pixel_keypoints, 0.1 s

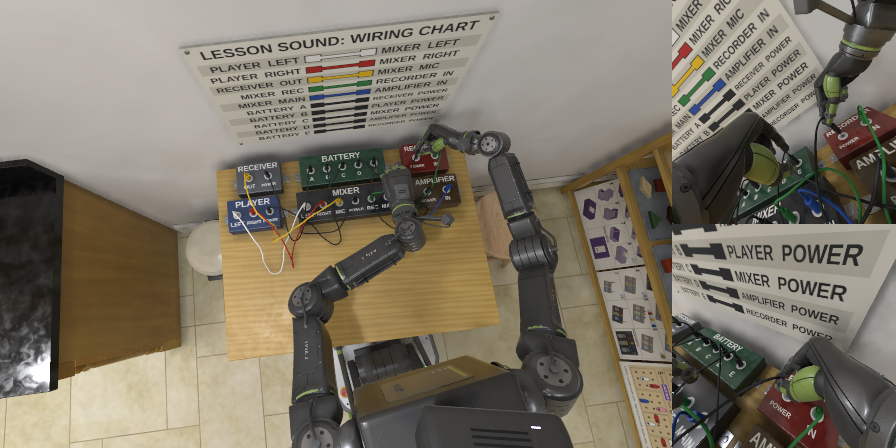R 246 -220 1106, -57 40 72, -38 -90 20, 0, tips 15 41 125, 18 50 125, 6 45 63, -10 43 56, -22 41 51. L 171 -130 1044, -6 -29 96, 11 95 29, 6, tips 15 -32 124, 16 -62 125, 7 -43 75, -10 -40 66, -21 -39 60. Base. Camera 1965, 0 -21 -98

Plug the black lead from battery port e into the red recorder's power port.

R612355502t501516494i501486494m500500500r500500500l501500500 L569442500559439501559421499t500500500i500500500m500500500r500500500l500500500 B500500500
